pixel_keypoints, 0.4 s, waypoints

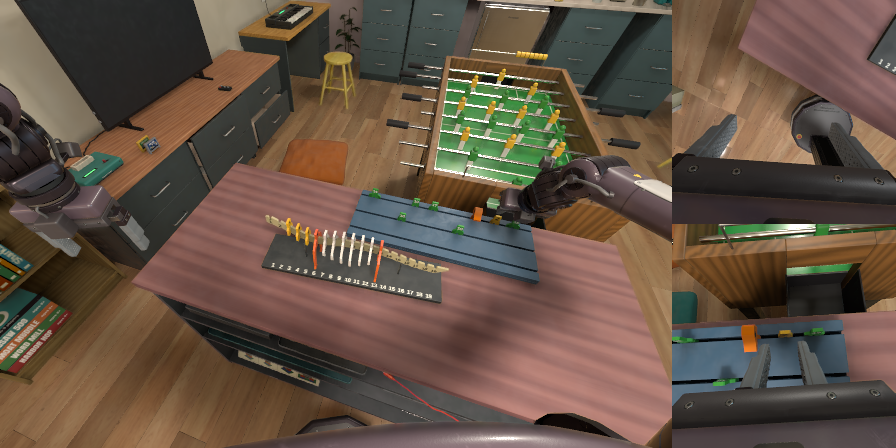R 472 -34 765, 16 16 97, 96 21 -19, 32. L -411 38 504, 0 64 76, 99 -9 7, 110. Base. Head -7 50. Camera 677, 0 -64 -77

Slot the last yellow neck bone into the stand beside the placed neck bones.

R694465502661478502682484502 L221459499 B500500500
